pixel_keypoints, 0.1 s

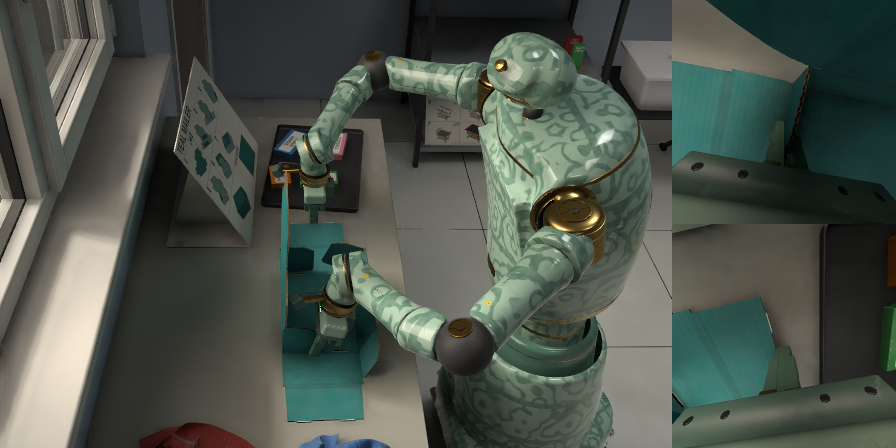R -53 -14 1916, -3 72 69, -5 -69 72, 0. L -41 246 1603, -33 74 58, -6 -63 77, 3. Base. Camera 1941, 4 -77 -63

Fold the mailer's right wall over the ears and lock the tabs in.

R477426495476489494476480494 L497629505477682506479698504 B500500500
